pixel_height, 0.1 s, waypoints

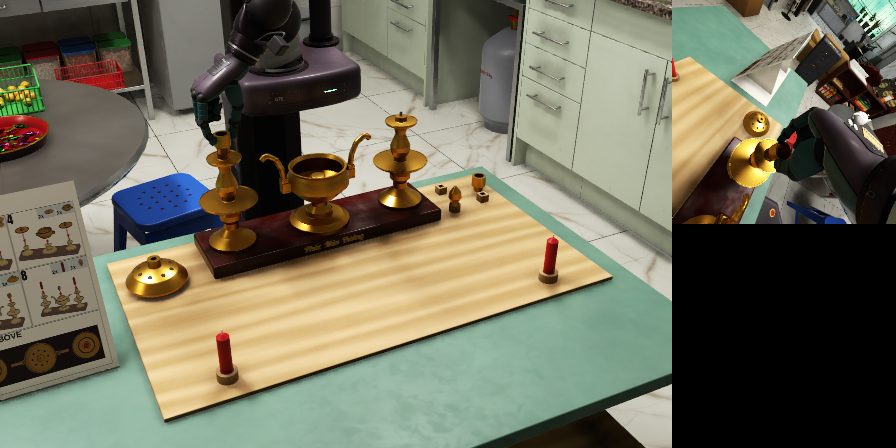R -218 550 1268, 0 100 0, -90 0 -45, 13, tips 10 26 125, 20 63 126, 7 45 70, -10 42 62, -22 41 56. Base. Camera 809, -1 50 86, 100 3 0

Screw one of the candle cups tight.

R220134260500499500487t504499499i495503499m500500500r500500500l500500500 B500500500
